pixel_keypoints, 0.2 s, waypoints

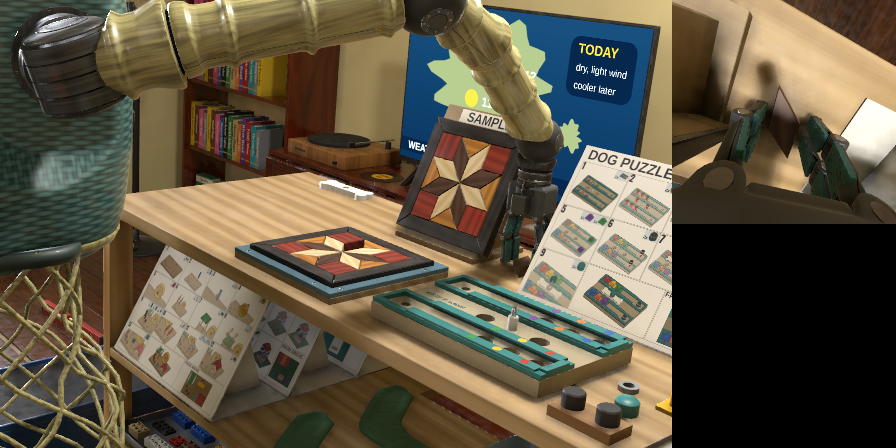R 367 63 1845, -6 96 28, 73 23 -64, 53. Base. Camera 1486, 7 -96 -28

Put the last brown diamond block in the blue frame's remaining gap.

R693458500676542496697551504 B500500500
